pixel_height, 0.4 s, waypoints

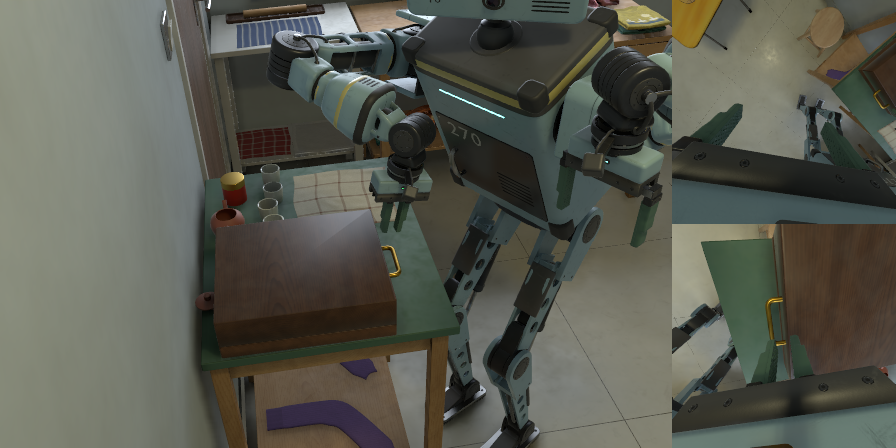R 65 840 1101, -20 98 -3, -94 -20 -27, 19. L 341 593 772, 0 100 0, -63 0 78, 110. Base. Camera 998, -3 60 80, 100 6 0

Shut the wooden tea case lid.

R392225158497516506500 L599217404 B500500500
